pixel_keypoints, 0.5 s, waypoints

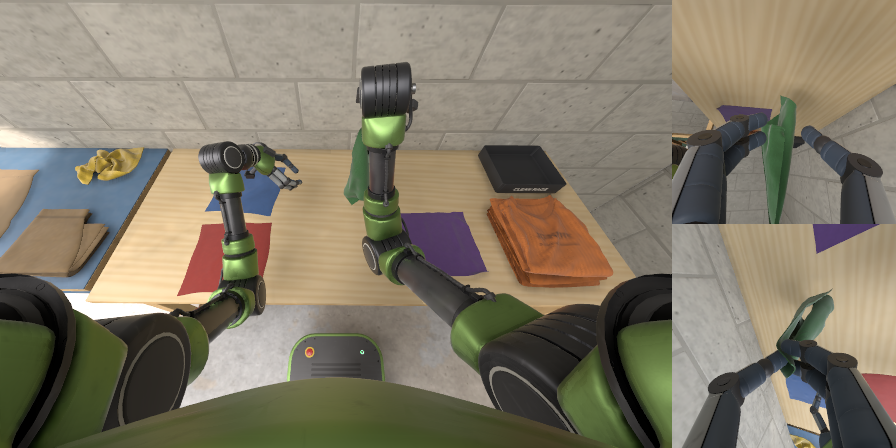R 90 -252 591, 1 14 99, -15 98 -13, 0, tips 0 -4 141, 12 5 144, -12 5 144. L -132 -153 719, 66 28 70, -15 -86 48, 37, tips 0 28 146, 12 -26 147, -12 -26 147. Base. Head 0 58. Camera 771, 0 -53 -85

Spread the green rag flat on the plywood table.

R541309500t500515492i500488494m500487494 L425401500458416503459440497t500500500i500501500m500500500 B500500500
